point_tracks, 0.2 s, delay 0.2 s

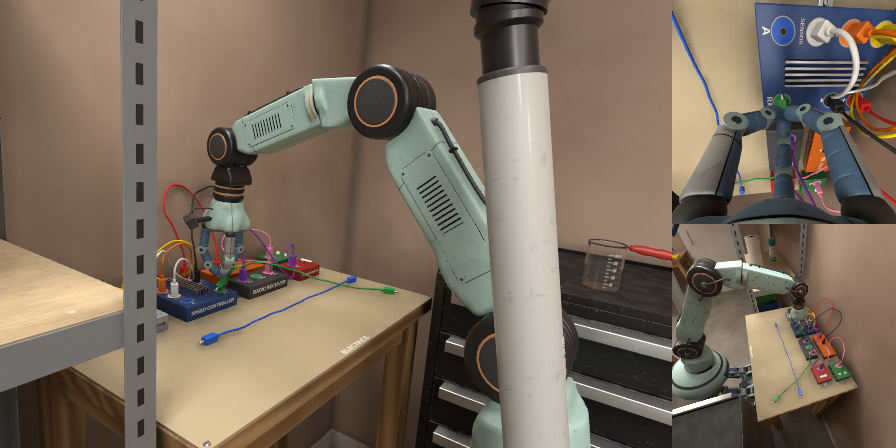R -235 94 916, -15 96 24, -46 -28 84, 3, tips 0 -10 146, 8 5 146, -8 4 146. Base. Camera 356, 8 -98 -19
0: (225.8, 212.4, 0.887)
1: (221.6, 271.0, 0.906)
2: (218.9, 266.8, 0.925)
3: (0.000, -0.010, 0.146)
4: (0.008, 0.005, 0.146)
5: (-0.008, 0.004, 0.146)
base: (0.000, 0.000, 0.000)

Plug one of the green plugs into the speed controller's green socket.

0: (225.5, 218.6, 0.890)
1: (221.5, 277.0, 0.908)
2: (218.6, 272.5, 0.928)
5: (-0.008, 0.005, 0.147)
